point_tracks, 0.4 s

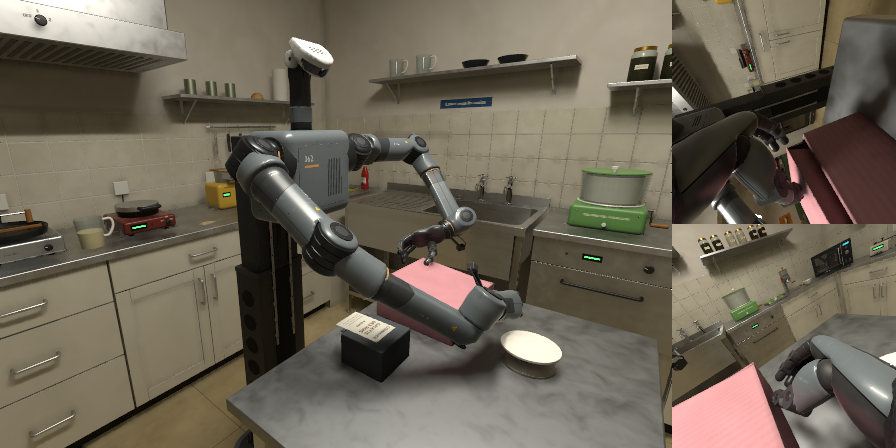R 412 205 925, 0 26 97, 100 -2 1, 13, tips 17 32 124, 25 61 125, 6 61 125, -14 62 121. L 249 113 1101, -46 64 -62, 84 9 -54, 60, tips 17 -8 123, 27 -85 124, 6 -85 124, -16 -85 121. Base. Camera 512, -1 -97 -26
0: (512.9, 297.9, 0.809)
1: (484.3, 300.3, 0.925)
2: (496.6, 300.1, 0.925)
3: (0.017, 0.032, 0.124)
4: (0.025, 0.061, 0.125)
5: (0.006, 0.061, 0.125)
6: (-0.014, 0.062, 0.121)
10: (425.3, 233.9, 1.176)
11: (426.3, 260.6, 1.080)
12: (402.0, 257.0, 1.123)
13: (0.017, -0.008, 0.123)
14: (0.027, -0.085, 0.124)
15: (0.006, -0.085, 0.124)
16: (-0.016, -0.085, 0.121)
base: (0.000, 0.000, 0.000)

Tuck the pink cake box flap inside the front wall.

0: (513.0, 297.9, 0.809)
1: (484.3, 300.3, 0.925)
2: (496.6, 300.1, 0.925)
6: (-0.014, 0.061, 0.121)
10: (424.6, 236.9, 1.180)
11: (425.5, 263.8, 1.084)
12: (401.3, 260.1, 1.127)
13: (0.018, -0.009, 0.123)
14: (0.027, -0.084, 0.124)
